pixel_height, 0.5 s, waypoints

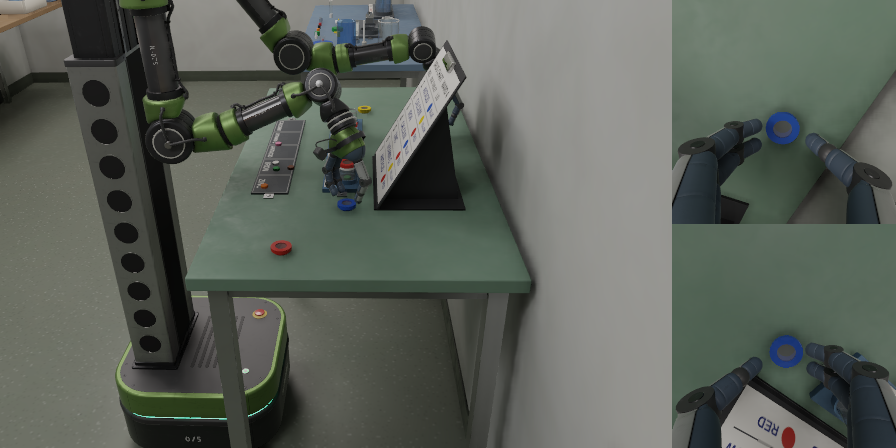R 14 613 1226, 0 100 0, -69 0 72, 47, tips 0 -32 145, 12 31 147, -12 32 147. L 287 614 1666, 0 100 0, 95 0 30, 47, tips 0 32 145, 12 -32 146, -12 -32 147. Base. Camera 655, -1 49 87, 100 2 0

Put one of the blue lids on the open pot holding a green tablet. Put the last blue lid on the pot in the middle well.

R346200019499500500501t500500500i500501500m500500500 L439128018500500500501t500500500i500501501m500501500 B500500500
